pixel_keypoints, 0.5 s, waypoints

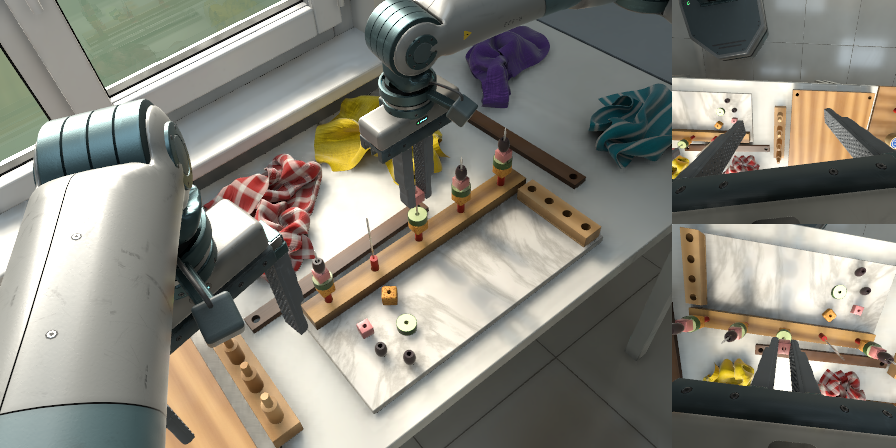R 116 -45 861, 15 64 76, -81 52 -27, 18. L -88 133 539, 15 64 76, -69 61 -38, 128. Camera 780, -15 -64 -76

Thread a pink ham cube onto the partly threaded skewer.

R574385530592461529566486526 L360610500
